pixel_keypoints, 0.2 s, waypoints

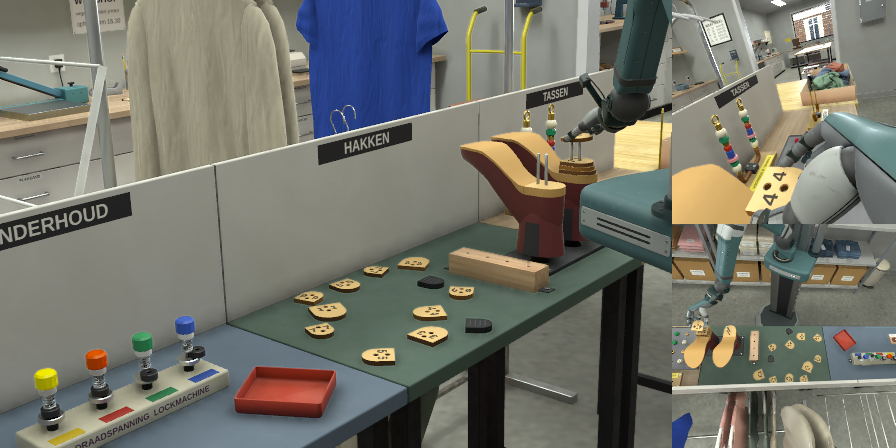R 519 -192 1972, -53 39 75, 72 -26 64, 32, tips 15 14 124, 15 78 125, 6 43 68. Base. Camera 1440, -4 -96 -28

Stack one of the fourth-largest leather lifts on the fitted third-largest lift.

R780322501735370503743363499t500505499i500495500m500500501 B500500500
